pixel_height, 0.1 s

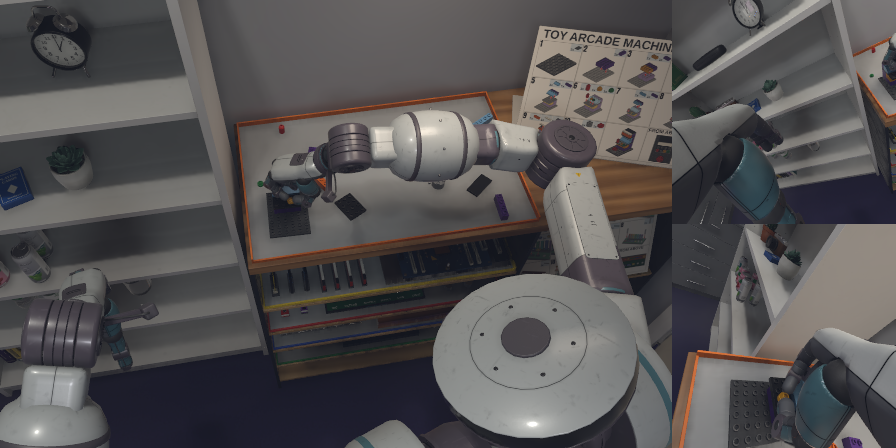R -104 1111 803, -6 100 3, -92 -7 38, 0, tips 25 43 133, 27 72 136, 9 55 81. L -370 908 406, 0 100 0, 47 0 -88, 119, tips 21 14 152, 30 -130 154, 6 -130 154. Camera 1183, 0 83 55, 100 0 0

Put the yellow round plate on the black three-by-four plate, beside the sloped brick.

R290199065t500502499i500497499m500500500 L110322274
